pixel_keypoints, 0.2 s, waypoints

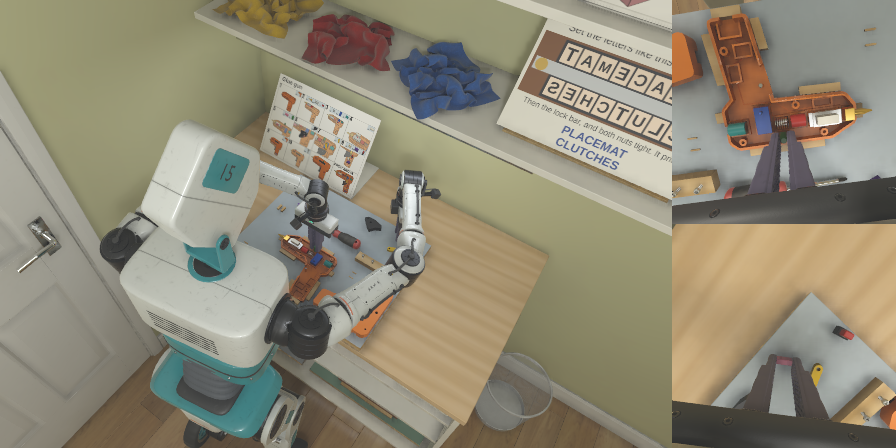R 208 34 1618, -4 61 79, -2 79 -61, 23. L -64 70 1569, -4 60 80, -83 -47 31, 11. Base. Camera 1342, 4 -61 -79

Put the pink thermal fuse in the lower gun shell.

R567480500561508498562520502 L480497501473527502485537499 B500500500
